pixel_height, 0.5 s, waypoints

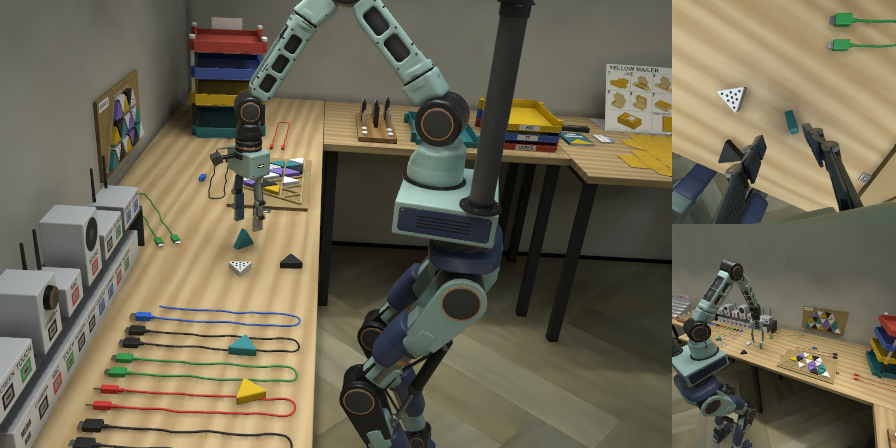R -173 700 1484, 0 100 0, -69 0 72, 64. Base. Camera 788, 3 43 90, 100 -7 0

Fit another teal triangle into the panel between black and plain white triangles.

R248230050500496501500 B500500500
